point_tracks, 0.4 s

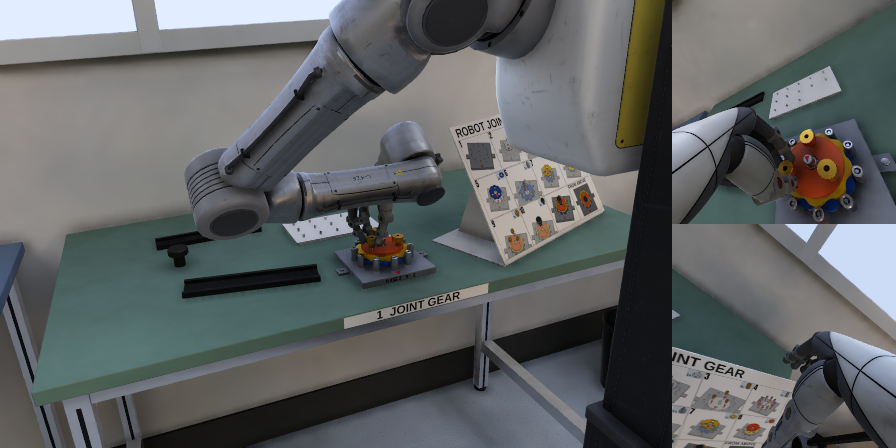R 509 -347 1230, 5 93 37, -35 -33 88, 104, tips 9 -10 133, 25 112 135, 7 113 135, -11 113 131. L 72 26 1116, 6 92 40, 67 26 -69, 16, tips 16 -34 134, 26 -65 135, 7 -66 135, -12 -46 60. Base. Camera 514, -5 -93 -37
0: (569.8, 9.2, 1.186)
1: (584.9, 69.4, 1.176)
2: (545.3, 64.8, 1.284)
3: (0.009, -0.010, 0.133)
4: (0.025, 0.112, 0.135)
5: (0.007, 0.113, 0.135)
6: (-0.011, 0.113, 0.131)
10: (368.8, 179.6, 1.068)
11: (377.3, 238.4, 1.104)
12: (364.6, 233.5, 1.128)
13: (0.016, -0.034, 0.134)
14: (0.026, -0.065, 0.135)
15: (0.007, -0.066, 0.135)
16: (-0.012, -0.046, 0.060)
base: (0.000, 0.000, 0.000)

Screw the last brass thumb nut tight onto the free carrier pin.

0: (569.8, 9.0, 1.185)
1: (584.8, 69.2, 1.175)
2: (545.2, 64.6, 1.284)
10: (367.7, 180.7, 1.070)
11: (371.4, 239.2, 1.107)
12: (370.1, 235.1, 1.126)
13: (0.015, -0.051, 0.128)
14: (0.024, -0.055, 0.132)
15: (0.007, -0.059, 0.132)
